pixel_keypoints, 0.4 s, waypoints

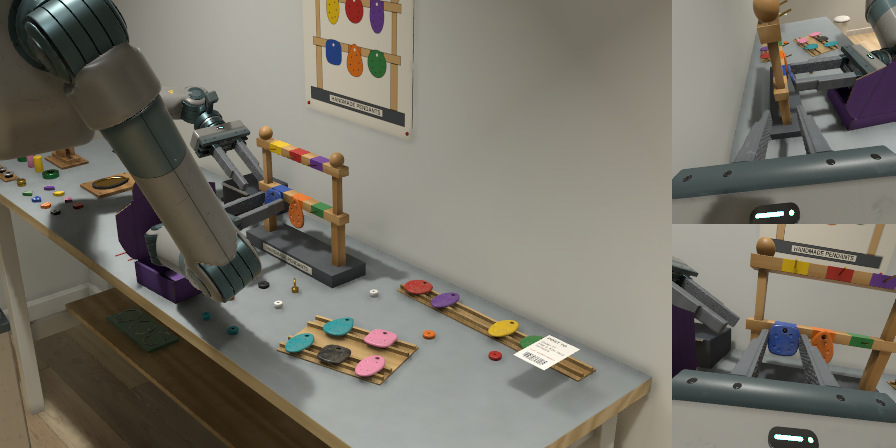R -143 -46 1892, 73 -33 60, 68 27 -68, 51. L -186 -96 1990, 57 71 -41, -76 27 -59, 42. Base. Camera 826, -2 -92 -40

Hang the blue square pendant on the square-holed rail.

R387494500423461499442471502 L389381500 B500500500
